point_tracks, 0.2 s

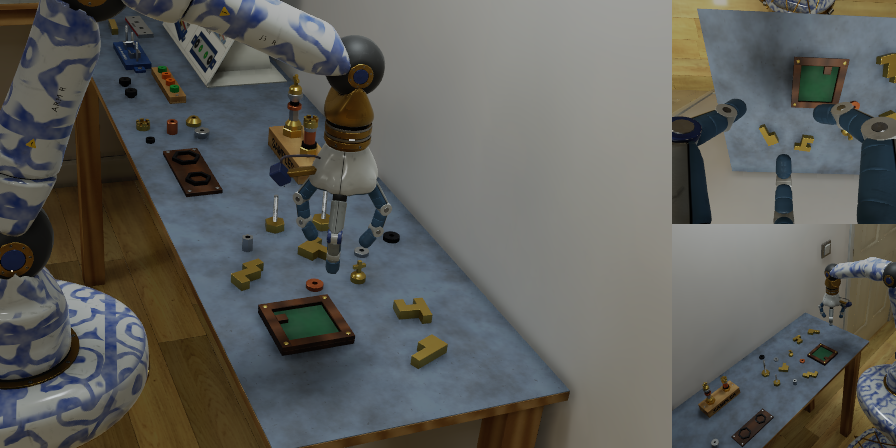R 1 26 1363, -8 87 49, 11 -48 87, 72, tips 0 -50 147, 36 20 144, -36 20 144. Base. Camera 881, 8 -87 -49
0: (344.0, 161.7, 1.305)
1: (332.3, 259.9, 1.323)
2: (339.6, 225.7, 1.403)
3: (0.000, -0.050, 0.147)
4: (0.036, 0.020, 0.144)
5: (-0.036, 0.020, 0.144)
base: (0.000, 0.000, 0.000)

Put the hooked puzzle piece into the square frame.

0: (357.5, 168.3, 1.328)
1: (344.8, 262.8, 1.351)
2: (354.5, 231.7, 1.424)
3: (0.000, -0.041, 0.143)
4: (0.034, 0.019, 0.141)
5: (-0.034, 0.019, 0.141)
